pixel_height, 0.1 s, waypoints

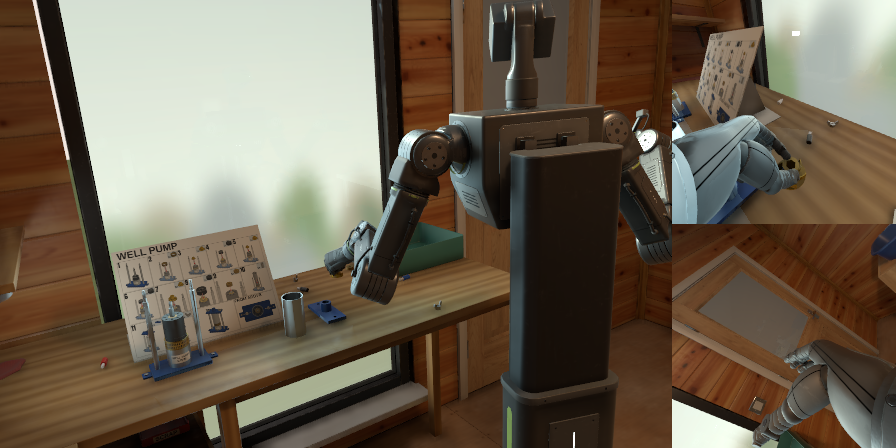R 746 195 1549, -78 -12 61, 59 16 79, 81, tips 13 -10 103, 18 89 104, 3 90 105, -11 90 102, -24 88 86. L -43 547 1512, -3 78 63, 100 0 5, 6, tips 13 -25 104, 13 -51 105, 5 -37 54, -8 -33 49, -18 -33 44. Base. Camera 656, -2 26 97, 100 8 0

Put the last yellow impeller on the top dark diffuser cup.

R591132461500500500500 L323259155500500500494t501489497i501510497m500499498r500499499l500499499 B500499499
